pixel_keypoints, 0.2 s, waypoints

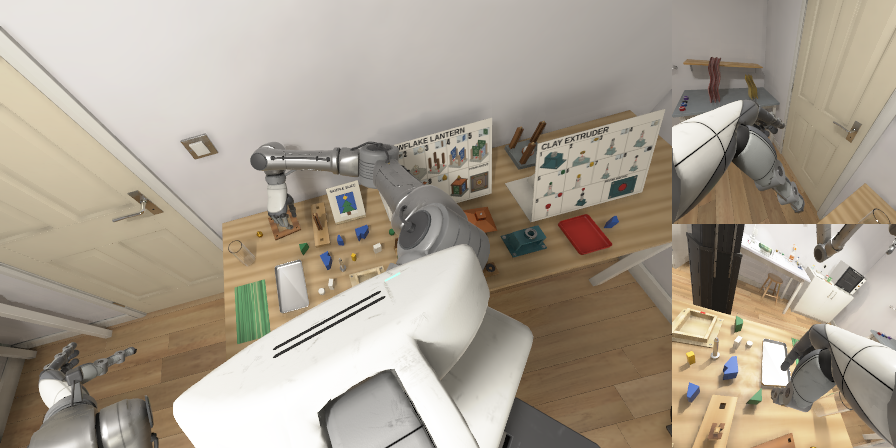R -151 -13 1041, 25 52 82, -20 86 -48, 17, tips 15 27 134, 16 74 135, 7 47 80, -11 43 71. L -493 264 630, 1 -23 97, 100 -4 -2, 104, tips 9 10 133, 25 -112 135, 6 -113 135, -11 -113 131. Base. Camera 1853, -15 -49 -86

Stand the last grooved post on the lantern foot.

R452454525465476525464490524t500500500i499500500m500501500r500500499 L211754500 B500500500
